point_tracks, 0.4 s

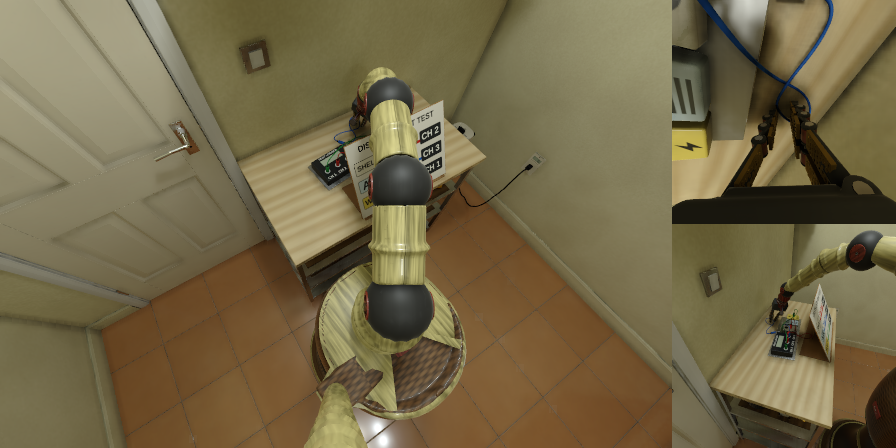R 107 -464 1266, -4 2 100, -83 -55 -2, 20. Base. Camera 958, 0 -44 -90
0: (362.1, 109.8, 1.147)
1: (362.2, 123.4, 1.267)
2: (354.8, 118.5, 1.266)
base: (0.000, 0.000, 0.000)

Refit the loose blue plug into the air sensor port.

0: (362.4, 107.0, 1.134)
1: (363.2, 121.5, 1.254)
2: (354.3, 115.5, 1.253)
